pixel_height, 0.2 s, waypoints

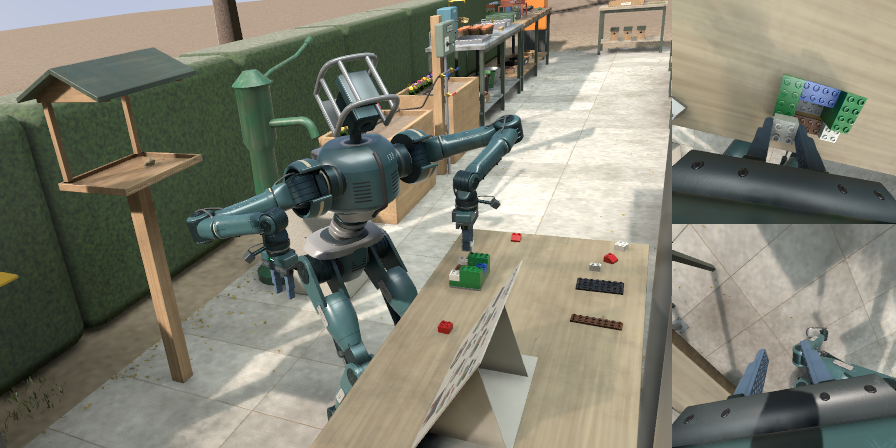R -222 781 1465, 1 100 -1, -68 1 74, 46. L 334 815 1732, 1 100 0, -41 0 -91, 31. Base. Camera 917, -4 38 93, 99 10 0

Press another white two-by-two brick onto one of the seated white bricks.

R284290136 L462245094501503501470 B500500500
